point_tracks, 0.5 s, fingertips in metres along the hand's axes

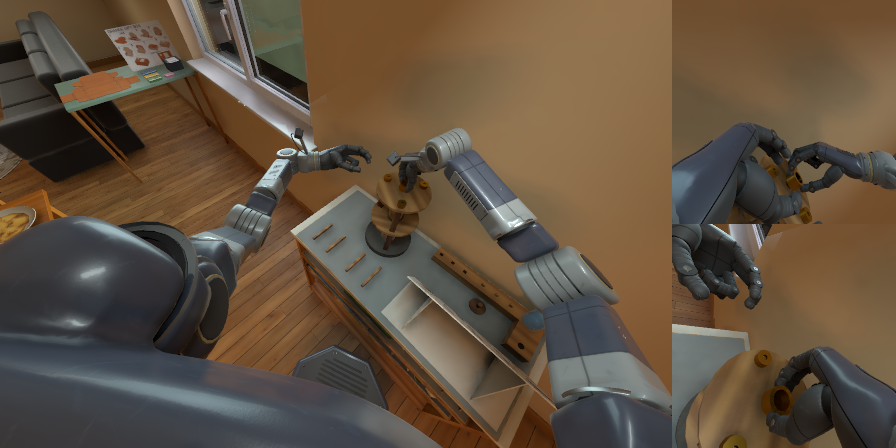R 220 -129 702, 4 57 82, -6 -82 58, 31, tips 16 22 124, 24 67 125, 7 68 125, -10 43 56, -22 42 51. L 81 -187 692, 82 47 -33, -58 67 -47, 44, tips 14 -17 124, 24 -76 125, 6 -76 126, -10 -41 66, -21 -39 59. Base. Head 23 55. Camera 840, 0 -57 -82
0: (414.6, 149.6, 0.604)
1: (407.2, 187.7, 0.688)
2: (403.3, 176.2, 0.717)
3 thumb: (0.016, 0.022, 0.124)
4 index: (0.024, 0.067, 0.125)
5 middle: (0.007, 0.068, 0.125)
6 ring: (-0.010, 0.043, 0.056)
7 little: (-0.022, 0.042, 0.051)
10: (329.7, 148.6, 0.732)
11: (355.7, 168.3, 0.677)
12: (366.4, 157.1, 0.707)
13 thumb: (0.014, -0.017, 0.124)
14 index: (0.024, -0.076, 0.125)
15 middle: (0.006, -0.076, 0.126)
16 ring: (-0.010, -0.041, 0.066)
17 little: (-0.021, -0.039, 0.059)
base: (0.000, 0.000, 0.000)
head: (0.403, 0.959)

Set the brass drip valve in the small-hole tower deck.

0: (413.8, 152.4, 0.611)
1: (406.0, 188.0, 0.699)
2: (403.3, 179.9, 0.719)
3 thumb: (0.017, 0.037, 0.121)
4 index: (0.023, 0.062, 0.124)
5 middle: (0.006, 0.058, 0.121)
7 little: (-0.021, 0.042, 0.051)
10: (329.8, 148.6, 0.732)
11: (355.7, 168.3, 0.677)
12: (366.5, 157.1, 0.707)
13 thumb: (0.015, -0.018, 0.124)
